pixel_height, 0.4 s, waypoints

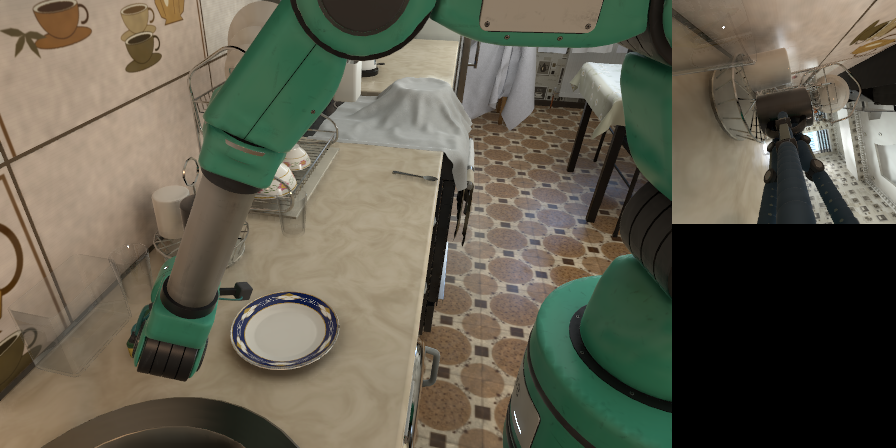R -256 496 747, -10 5 99, -51 -86 -1, 18. Camera 607, 0 53 85, 100 0 0

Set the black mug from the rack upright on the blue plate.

R200219152501501501482
